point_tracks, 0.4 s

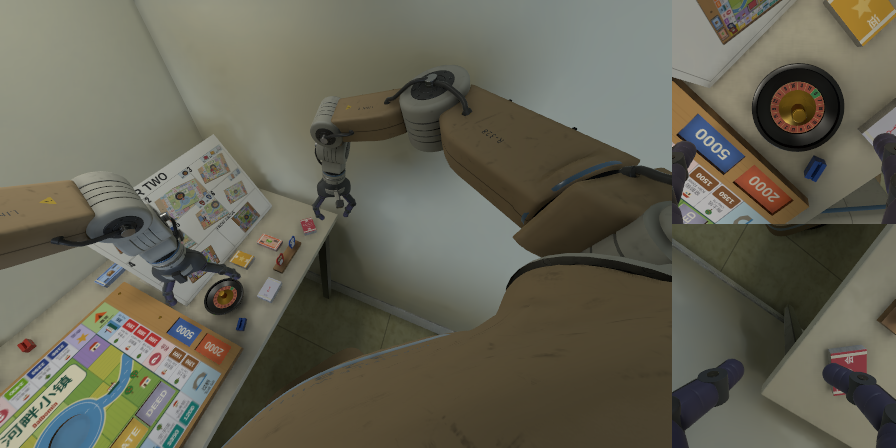R -7 -29 702, -1 63 78, -99 12 -11, 58, tips 0 -38 146, 0 37 146. L -322 157 550, 0 63 78, 89 -35 28, 126, tips 0 75 146, 0 -74 147. Base. Camera 633, 0 -63 -78
0: (332.9, 184.6, 0.608)
1: (345.1, 212.4, 0.706)
2: (320.6, 215.3, 0.697)
3: (0.000, -0.038, 0.146)
4: (0.000, 0.037, 0.146)
10: (177.4, 263.0, 0.457)
11: (234.4, 274.6, 0.571)
12: (171.3, 300.1, 0.529)
13: (0.000, 0.075, 0.146)
14: (0.000, -0.074, 0.147)
base: (0.000, 0.000, 0.000)

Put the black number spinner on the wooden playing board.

0: (332.7, 184.7, 0.608)
1: (345.1, 212.4, 0.705)
2: (320.5, 215.4, 0.697)
4: (0.000, 0.037, 0.147)
10: (177.1, 263.2, 0.456)
11: (234.3, 274.7, 0.570)
12: (171.1, 300.3, 0.529)
base: (0.001, 0.000, -0.041)
